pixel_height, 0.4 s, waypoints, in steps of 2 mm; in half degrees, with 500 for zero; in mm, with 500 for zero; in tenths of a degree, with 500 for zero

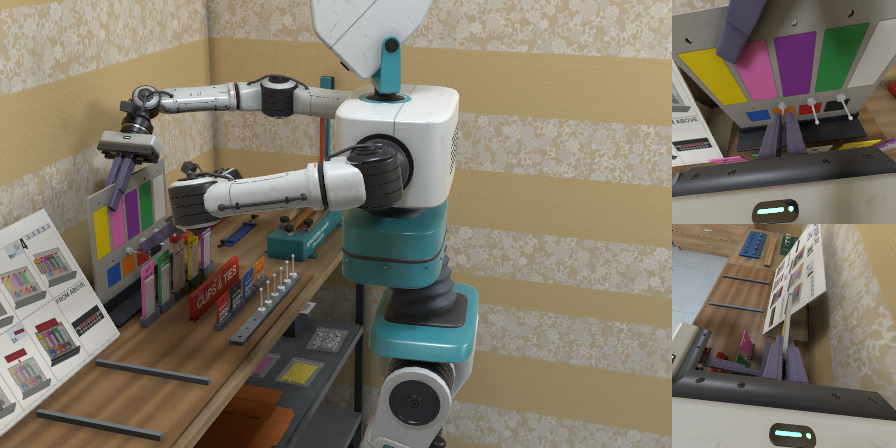R -480 572 1682, -21 71 -67, -96 -1 30, 6. L -412 678 1716, -76 60 24, 29 -1 96, 9. Base. Camera 1623, 0 34 94, 100 -1 0

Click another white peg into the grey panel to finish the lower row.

R109208520500501499494 L169234488503490478501 B500500500
